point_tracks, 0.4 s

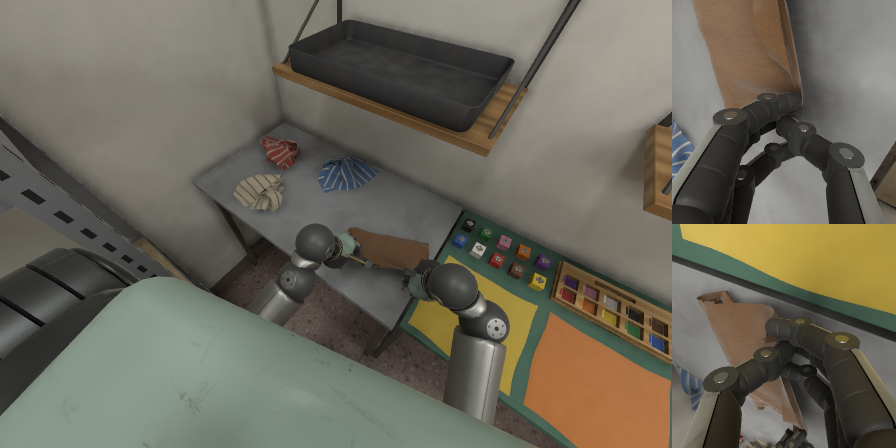R 212 141 649, 5 15 99, -37 92 -12, 0, tips 0 0 141, 23 -5 141, 0 14 149, -23 1 145. L 36 84 687, 32 20 92, -46 89 -3, 0, tips 0 3 143, 23 4 145, 0 -12 149, -23 11 141. Base. Head 23 54. Camera 657, 0 -58 -81
0: (429.5, 279.5, 0.530)
1: (415.9, 272.4, 0.650)
2: (413.4, 279.5, 0.648)
3: (0.000, 0.000, 0.141)
4: (0.023, -0.005, 0.141)
5: (0.000, 0.014, 0.149)
6: (-0.023, 0.001, 0.145)
10: (333.7, 248.2, 0.576)
11: (346.1, 255.8, 0.687)
12: (349.3, 249.4, 0.688)
13: (0.000, 0.003, 0.143)
14: (0.023, 0.004, 0.145)
15: (0.000, -0.012, 0.149)
16: (-0.023, 0.011, 0.141)
base: (0.000, 0.000, 0.000)
head: (0.397, 0.950)

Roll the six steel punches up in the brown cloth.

0: (427.6, 279.5, 0.537)
1: (414.8, 274.1, 0.656)
2: (412.5, 281.2, 0.653)
3: (0.000, 0.013, 0.133)
4: (0.023, -0.006, 0.141)
5: (0.000, -0.006, 0.141)
6: (-0.023, -0.005, 0.141)
10: (333.9, 250.0, 0.582)
11: (345.2, 258.5, 0.693)
12: (348.4, 252.2, 0.694)
13: (0.000, -0.016, 0.132)
14: (0.023, 0.012, 0.140)
15: (0.000, 0.008, 0.141)
head: (0.395, 0.948)
